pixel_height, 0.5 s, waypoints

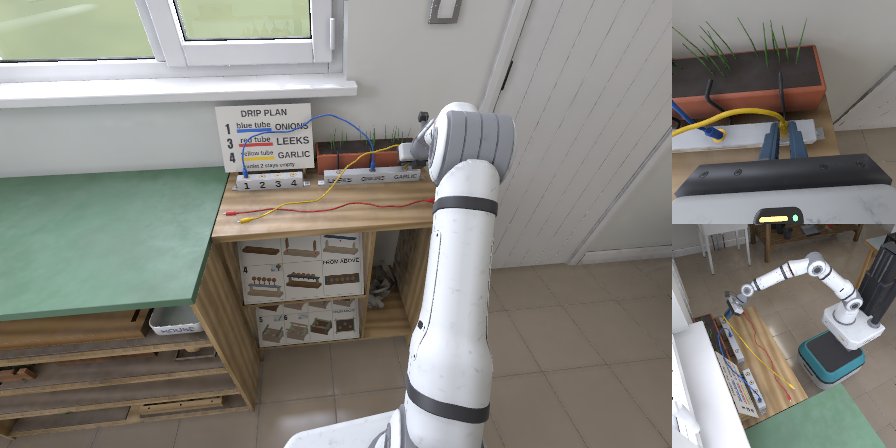R 231 496 860, -8 72 69, 99 1 11, 12. Camera 566, 0 66 75, 100 0 0

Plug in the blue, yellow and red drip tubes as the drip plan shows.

R405166052500500500488
